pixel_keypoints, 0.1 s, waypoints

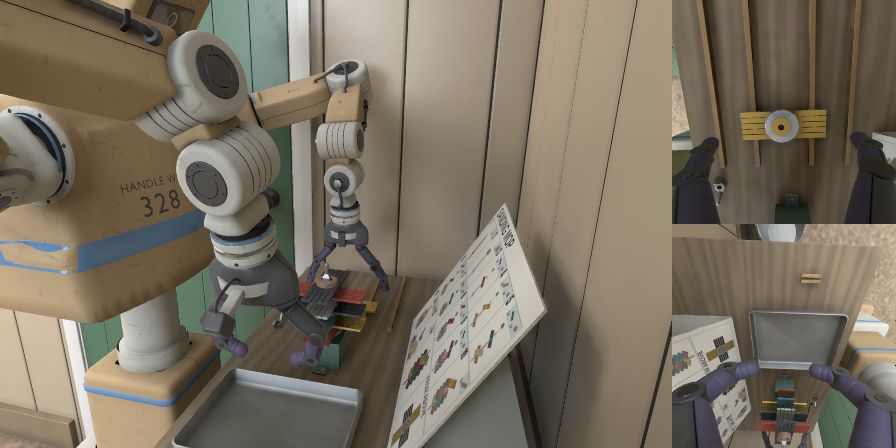R -75 152 504, 7 85 52, -96 -8 25, 52, tips 0 -34 133, 0 34 133. L 23 127 953, 3 92 39, 97 7 -24, 126, tips 0 83 141, 0 -82 142. Base. Camera 465, 0 -96 -29

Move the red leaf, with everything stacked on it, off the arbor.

R416574499465707498403691500t500500500i500500500 L505474415542564418471554422t500500500i500499498 B501500500
